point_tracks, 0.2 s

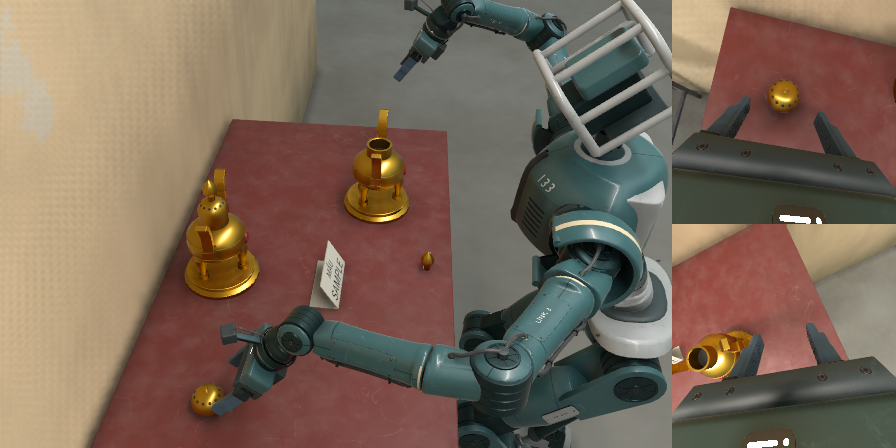R 163 -376 1639, -52 53 67, 31 -62 72, 60. L -185 274 1156, -63 53 57, 16 -63 76, 90. Base. Camera 1021, 0 -77 -64
0: (432.3, 32.6, 1.559)
1: (398.0, 75.7, 1.610)
2: (405.8, 60.8, 1.668)
10: (267.4, 353.7, 1.088)
11: (236.1, 357.8, 1.198)
12: (217.9, 409.6, 1.115)
base: (0.000, 0.000, 0.000)

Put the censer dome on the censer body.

10: (262.5, 356.5, 1.095)
11: (231.9, 360.4, 1.205)
12: (213.4, 412.1, 1.122)
